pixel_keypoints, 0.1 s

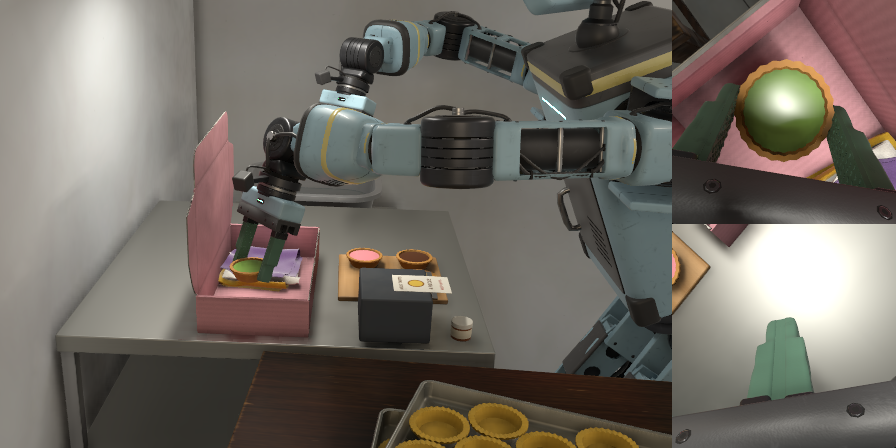R -6 -148 1566, -29 96 0, -80 -24 55, 0. L -134 68 1221, -32 94 10, -62 -28 73, 64. Base. Camera 580, 3 -94 -35

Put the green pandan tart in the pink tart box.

R513309500 L435469502399562500425586503 B500500500
